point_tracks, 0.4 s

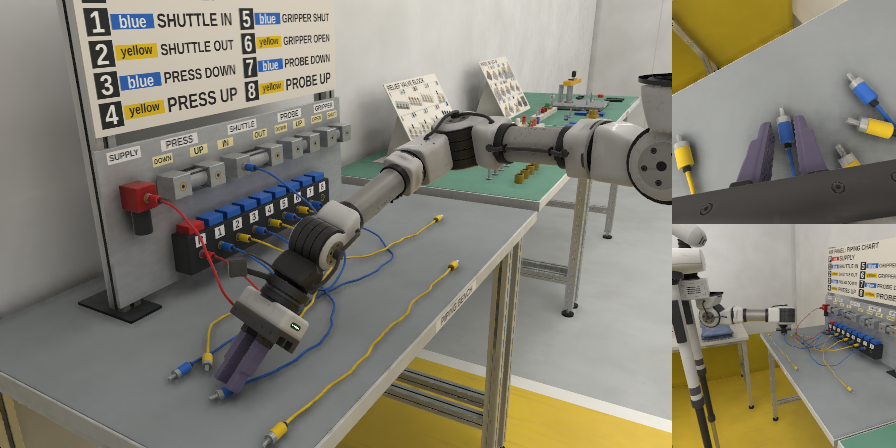R -146 213 799, -53 83 -18, -63 -24 74, 22. Base. Camera 488, -3 -94 -33
0: (276.9, 302.9, 0.821)
1: (236.9, 383.7, 0.784)
2: (222.1, 370.5, 0.814)
base: (0.000, 0.000, 0.000)

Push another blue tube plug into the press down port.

0: (277.1, 308.7, 0.823)
1: (233.2, 386.0, 0.794)
2: (226.1, 379.5, 0.809)
